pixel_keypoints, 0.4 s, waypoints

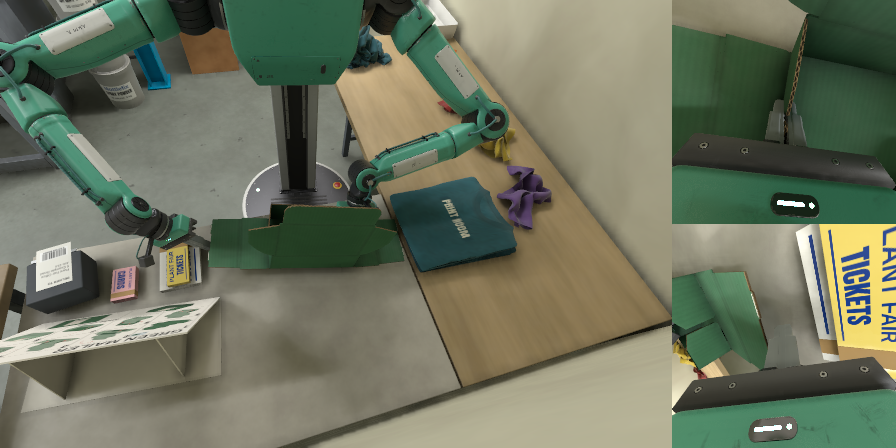R -359 57 886, 52 37 77, -85 35 40, 0. L 43 50 960, -15 86 49, -96 -2 -26, 2. Base. Camera 863, 8 -51 -85

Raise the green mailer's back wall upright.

R330507499372529500367532500 L520472507511526506515526503 B500500500
